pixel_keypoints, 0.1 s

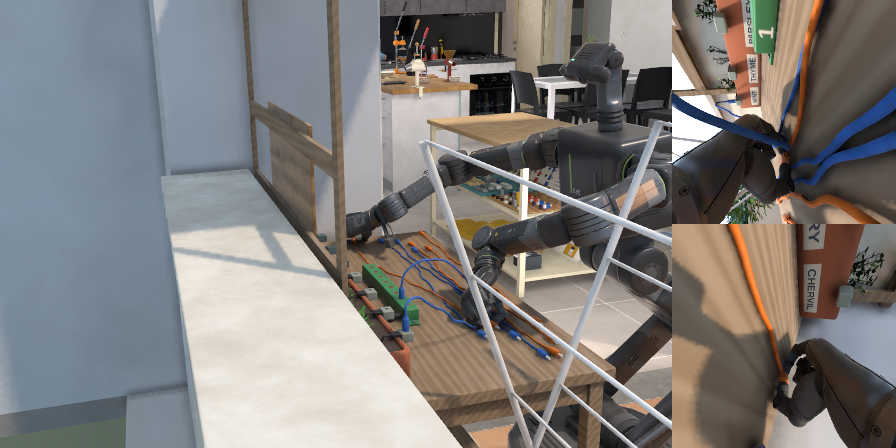R 54 54 2287, -5 43 90, -100 6 -8, 1, tips 18 35 105, 21 59 107, 7 43 72, -10 41 64, -21 39 58. L 348 230 1633, 37 81 -45, 88 -16 45, 6, tips 14 -28 107, 19 -55 109, 6 -43 74, -10 -40 66, -21 -39 60. Base. Camera 685, -4 -96 -27

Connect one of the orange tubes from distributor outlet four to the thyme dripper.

R519502500519526500515527500t503519488i502480486m500500497r500500497l501500498 L629586501657652500651655502t503499499i501505499m500500500r500500499l500500500
